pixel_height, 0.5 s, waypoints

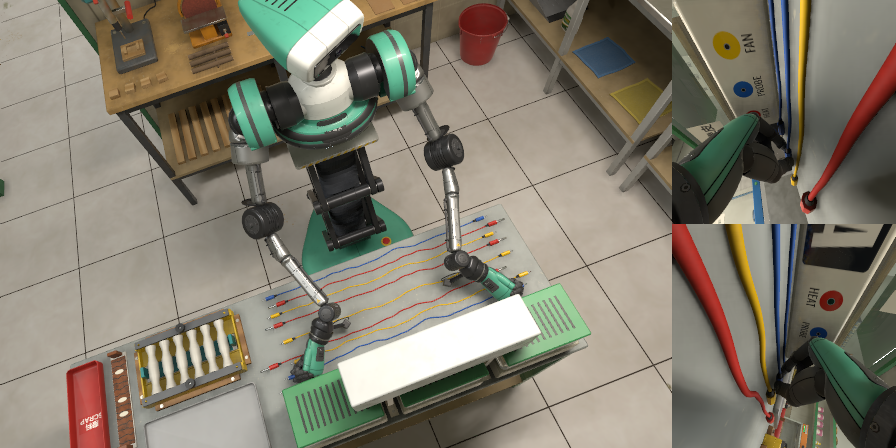R -289 1359 212, -80 53 -27, 32 -1 -95, 0, tips 15 37 124, 16 59 126, 7 44 65, -10 41 57, -21 40 52. L 376 1359 452, 80 53 28, -35 2 94, 0, tips 15 -37 124, 16 -59 126, 7 -44 67, -10 -40 59, -21 -40 54. Base. Camera 1370, -11 88 45, 99 12 0

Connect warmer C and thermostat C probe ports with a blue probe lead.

R291364039501491499500t501506498i501491497m500501497r499503498l500501499 L512275040501500501500t501493498i501509498m500499495r499498497l500499498 B500500500
